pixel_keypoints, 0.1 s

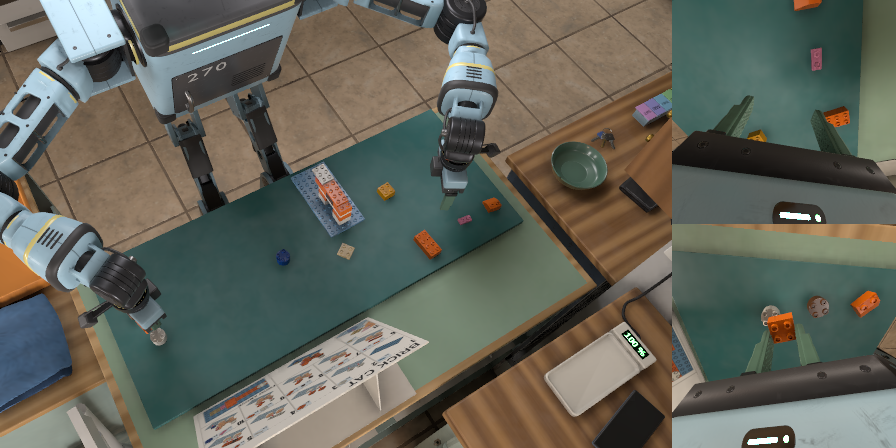R -382 191 1162, -4 46 89, -74 -61 28, 30. L 250 -82 1327, -4 46 89, 1 89 -46, 81. Base. Camera 2019, 4 -47 -88

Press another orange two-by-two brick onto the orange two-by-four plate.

R325584510346623512331608507 L617404500 B500500500
